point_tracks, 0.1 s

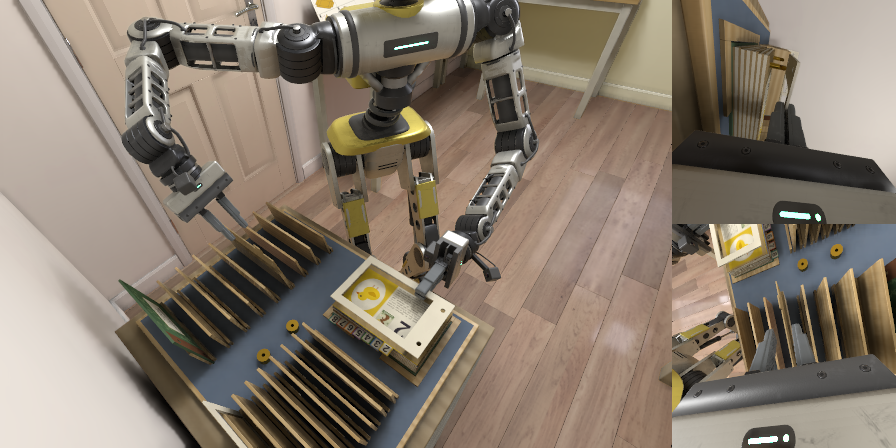R -194 8 671, 54 70 47, -62 71 -34, 23. L 163 126 656, -66 55 -52, -5 -72 -70, 2. Base. Camera 642, -7 -70 -71
0: (187.8, 180.0, 0.614)
1: (242.0, 219.3, 0.678)
2: (225.7, 235.5, 0.663)
10: (452.5, 251.9, 0.719)
11: (422.5, 286.3, 0.649)
12: (421.0, 293.2, 0.664)
base: (0.000, 0.000, 0.000)

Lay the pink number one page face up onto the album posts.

0: (193.9, 185.9, 0.621)
1: (246.9, 224.2, 0.685)
2: (230.9, 240.3, 0.670)
10: (452.6, 252.2, 0.719)
11: (422.4, 288.2, 0.652)
12: (421.1, 294.1, 0.667)
